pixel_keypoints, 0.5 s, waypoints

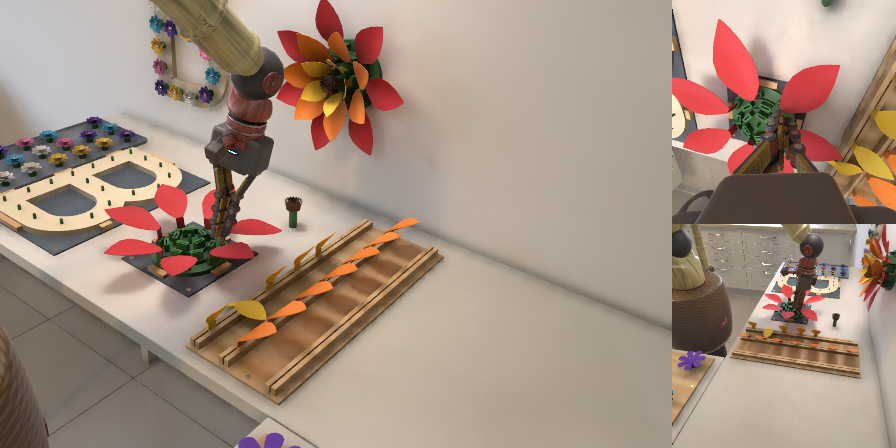R -195 4 1119, -27 85 45, 89 40 -22, 0. Base. Camera 647, 6 -86 -51

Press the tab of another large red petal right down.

R395418502376506502388514501 B500500500
